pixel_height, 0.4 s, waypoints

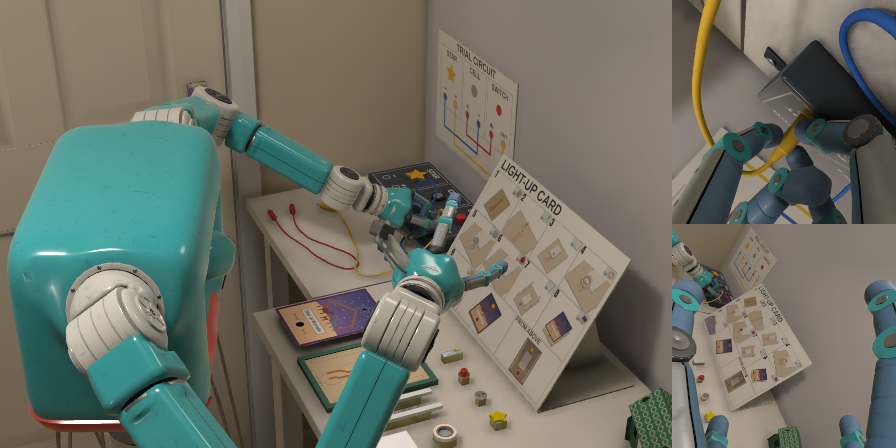R 121 727 1198, 30 11 95, 94 12 -31, 126, tips 0 -73 123, 72 0 123, 0 72 123, -72 0 123. L 177 1102 1941, 87 45 20, -43 89 -14, 0, tips 0 19 121, 10 0 126, 0 17 79, -11 0 125. Base. Camera 1159, -1 50 87, 100 2 0

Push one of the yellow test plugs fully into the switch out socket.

R444252432500500500500 L435217063500500500505t500517504i485500493m500500501r517500492
